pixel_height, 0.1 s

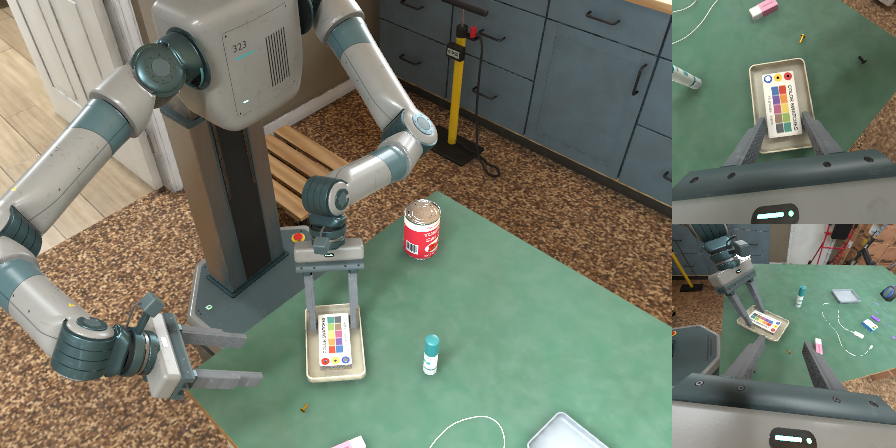R -194 850 569, 72 62 32, 41 -1 -91, 70. L -60 995 748, 0 91 -42, -100 -2 -5, 67. Camera 1019, -4 70 72, 100 6 0

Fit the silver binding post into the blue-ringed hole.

R244358169 L332313047500500500500
